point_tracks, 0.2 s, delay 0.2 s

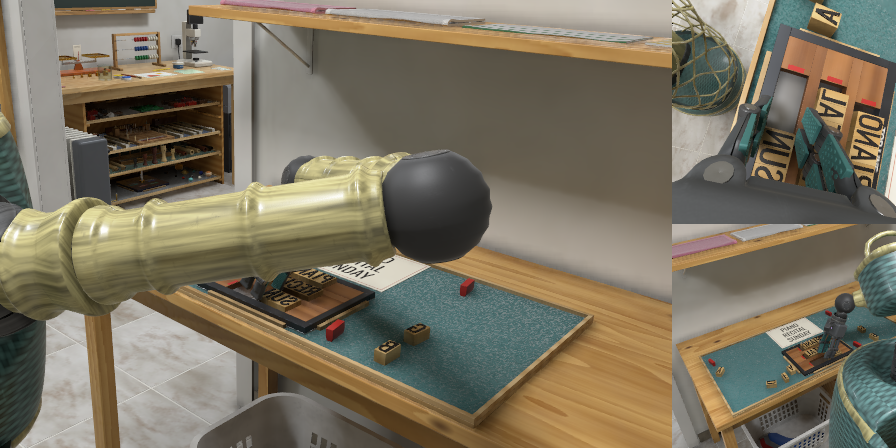R -131 103 1319, -37 75 55, 64 -22 73, 41. Camera 601, 4 -94 -34
0: (284.9, 230.5, 1.253)
1: (250.9, 284.0, 1.297)
2: (274.8, 274.7, 1.342)

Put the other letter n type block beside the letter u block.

0: (284.8, 230.3, 1.253)
1: (248.2, 285.4, 1.291)
2: (278.0, 273.8, 1.347)
